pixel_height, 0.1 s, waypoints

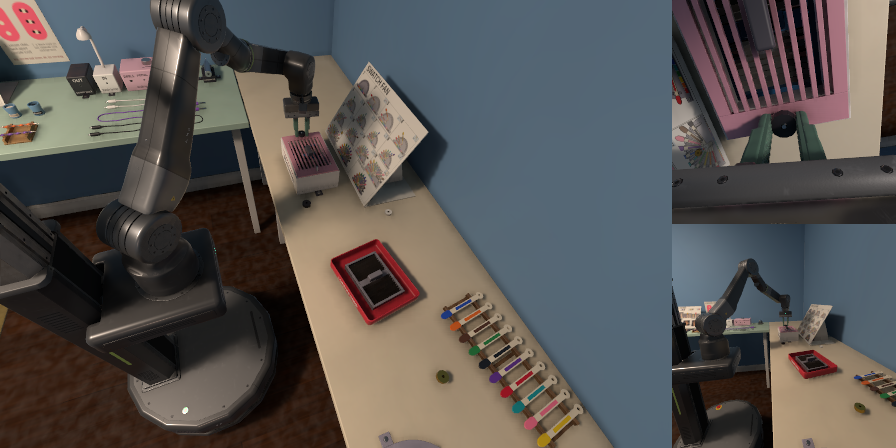R -75 654 923, 0 100 0, -98 0 -22, 24. Base. Camera 749, 5 78 62, 100 -7 0

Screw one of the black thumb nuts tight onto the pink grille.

R301132094500582500476 B500500500
